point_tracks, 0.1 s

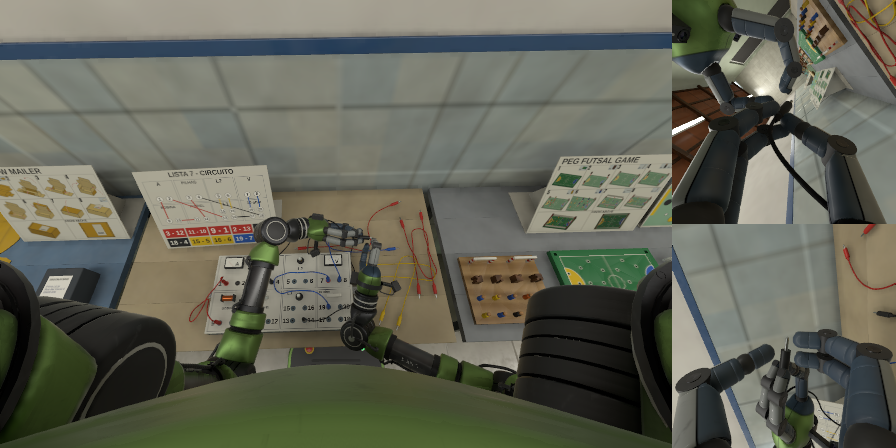R 101 49 716, 16 -82 54, -12 53 84, 18, tips 0 -18 129, 12 17 130, -12 17 130. L 61 30 717, 99 14 -4, 9 -35 93, 0, tips 0 5 142, 12 -13 148, -12 0 141. Base. Head 0 62. Camera 905, 0 -47 -88
0: (367.5, 281.5, 0.651)
1: (373.3, 237.2, 0.700)
2: (370.0, 243.7, 0.732)
3: (0.000, -0.018, 0.129)
4: (0.012, 0.017, 0.130)
5: (-0.012, 0.017, 0.130)
10: (314.5, 227.4, 0.722)
11: (357.2, 232.3, 0.726)
12: (357.1, 235.1, 0.708)
13: (0.000, 0.005, 0.142)
14: (0.012, -0.013, 0.148)
15: (-0.012, 0.000, 0.141)
base: (0.000, 0.000, 0.000)
head: (0.000, 1.082)

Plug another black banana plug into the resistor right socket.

0: (377.2, 293.4, 0.600)
1: (380.4, 249.0, 0.671)
2: (376.9, 257.0, 0.696)
3: (0.000, -0.016, 0.129)
4: (0.012, 0.015, 0.131)
5: (-0.012, 0.015, 0.130)
10: (311.1, 240.3, 0.686)
11: (353.5, 251.0, 0.708)
12: (354.0, 254.5, 0.689)
13: (0.000, -0.017, 0.128)
14: (0.012, 0.014, 0.134)
15: (-0.012, 0.011, 0.135)
